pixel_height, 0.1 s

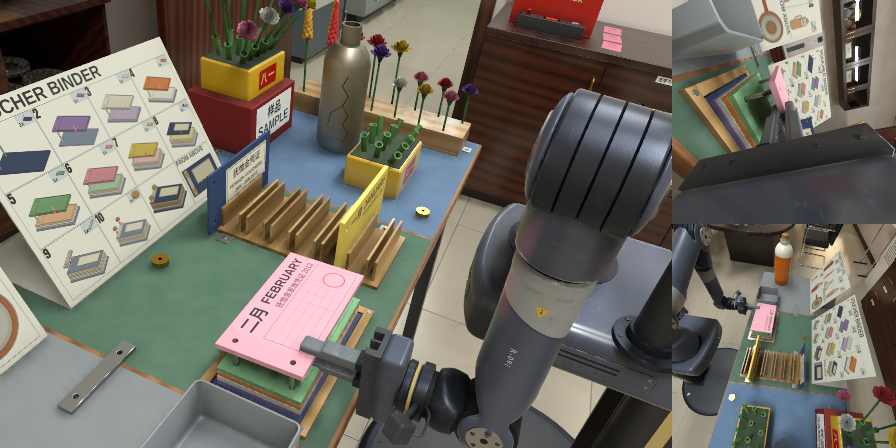R 30 538 482, -92 4 38, -4 -100 1, 7. Base. Camera 621, 7 58 81, 99 -11 0

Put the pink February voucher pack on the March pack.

R311350082500500500493 B500500500
